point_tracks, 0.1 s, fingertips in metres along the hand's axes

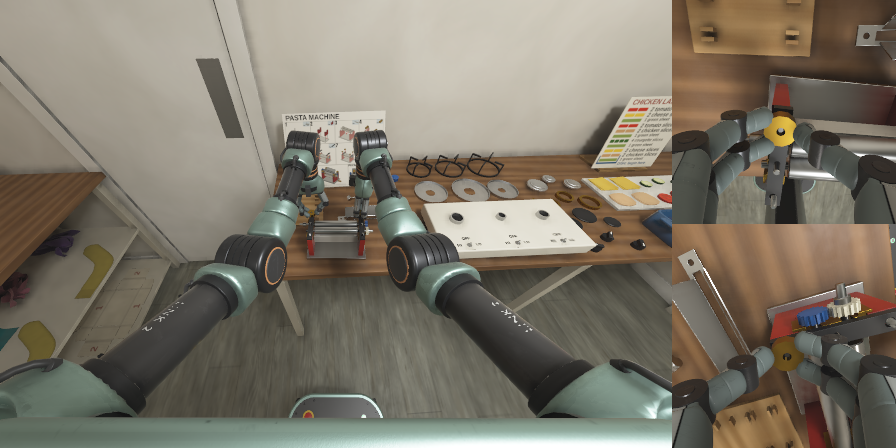R 84 -44 751, 0 65 76, -23 74 -63, 15, tips 0 -16 145, 12 16 146, -12 17 146. L -78 -42 750, 1 65 76, 100 -3 2, 14, tips 0 16 145, 12 -16 147, -12 -14 146. Base. Head 0 49. Camera 671, 0 -65 -76
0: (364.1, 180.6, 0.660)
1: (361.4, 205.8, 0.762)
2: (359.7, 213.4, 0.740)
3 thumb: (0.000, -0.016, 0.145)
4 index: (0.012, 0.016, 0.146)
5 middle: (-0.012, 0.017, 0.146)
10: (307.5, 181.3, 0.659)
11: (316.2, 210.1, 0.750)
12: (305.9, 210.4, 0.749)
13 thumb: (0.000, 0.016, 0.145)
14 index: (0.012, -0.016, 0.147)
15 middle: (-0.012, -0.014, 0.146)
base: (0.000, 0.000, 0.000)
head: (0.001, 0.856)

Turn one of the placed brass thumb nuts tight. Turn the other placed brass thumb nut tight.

0: (364.4, 180.9, 0.659)
1: (362.7, 208.2, 0.755)
2: (358.9, 211.5, 0.746)
3 thumb: (0.000, -0.002, 0.139)
4 index: (0.012, 0.005, 0.142)
5 middle: (-0.012, 0.006, 0.142)
10: (307.1, 181.1, 0.658)
11: (313.4, 211.1, 0.746)
12: (308.1, 209.0, 0.752)
13 thumb: (0.000, -0.004, 0.135)
14 index: (0.012, 0.002, 0.139)
15 middle: (-0.012, 0.000, 0.140)
head: (0.002, 0.855)
